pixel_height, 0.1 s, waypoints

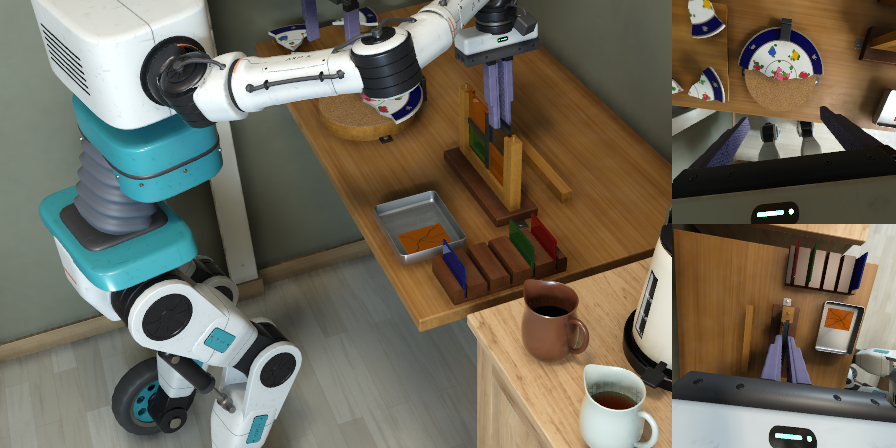R 193 957 1439, 4 99 -11, -95 0 -32, 9. L -90 948 1716, 0 100 0, 57 0 -82, 128. Base. Camera 1131, -6 63 78, 100 9 0

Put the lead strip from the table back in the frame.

R498118170506500502491 L332045183 B500500500
